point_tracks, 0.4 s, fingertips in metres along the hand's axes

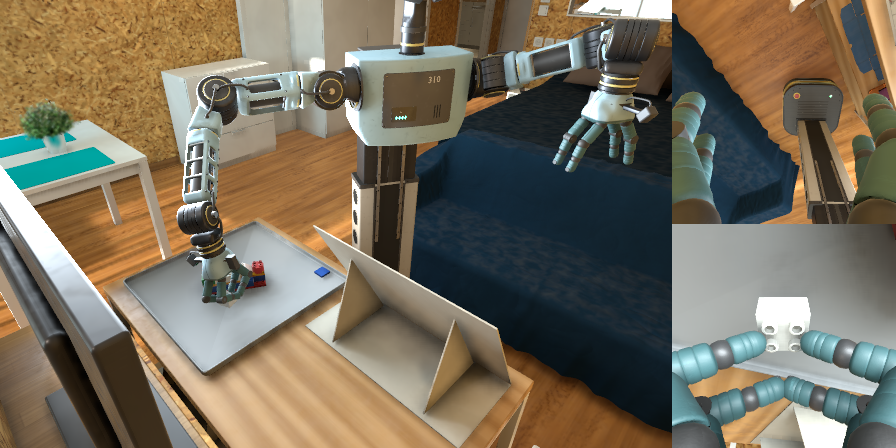R -239 180 1007, 27 88 40, 41 -48 78, 20, tips 19 -18 108, 19 18 108, -19 6 107, -19 -6 108. L 519 -132 853, 2 85 52, -97 14 -19, 112, tips 19 66 131, 19 -66 131, -19 -66 131, -19 66 131. Base. Camera 733, -2 -85 -52
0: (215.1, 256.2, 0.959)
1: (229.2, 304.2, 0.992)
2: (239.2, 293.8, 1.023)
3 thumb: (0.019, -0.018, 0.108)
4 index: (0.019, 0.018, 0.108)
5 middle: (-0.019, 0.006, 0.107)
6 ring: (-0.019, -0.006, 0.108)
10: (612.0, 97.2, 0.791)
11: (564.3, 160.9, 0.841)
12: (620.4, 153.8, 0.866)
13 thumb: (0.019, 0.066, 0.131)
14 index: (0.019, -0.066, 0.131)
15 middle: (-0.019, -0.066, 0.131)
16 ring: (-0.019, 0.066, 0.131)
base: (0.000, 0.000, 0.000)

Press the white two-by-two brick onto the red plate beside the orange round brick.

0: (213.9, 221.6, 0.981)
1: (233.4, 265.3, 1.028)
2: (236.3, 259.2, 1.050)
3 thumb: (0.019, -0.012, 0.105)
4 index: (0.019, 0.008, 0.103)
5 middle: (-0.019, -0.002, 0.102)
6 ring: (-0.019, 0.002, 0.103)
10: (612.1, 97.1, 0.791)
11: (564.5, 160.8, 0.841)
12: (620.5, 153.7, 0.866)
